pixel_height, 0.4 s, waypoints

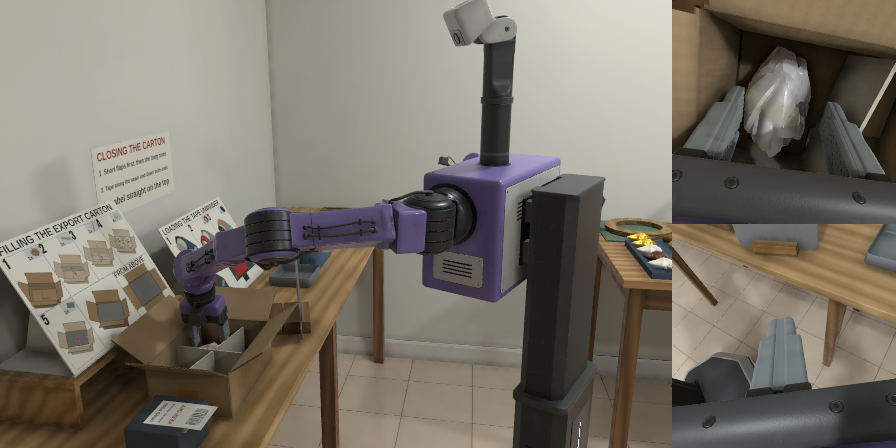R 268 440 1745, -75 55 -37, -43 1 90, 0. L -317 639 1303, 4 98 21, 98 0 -21, 66. Base. Camera 705, -1 26 96, 100 2 0

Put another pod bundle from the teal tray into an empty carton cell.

R427209265500500500501 L204313141501496501500 B500500500
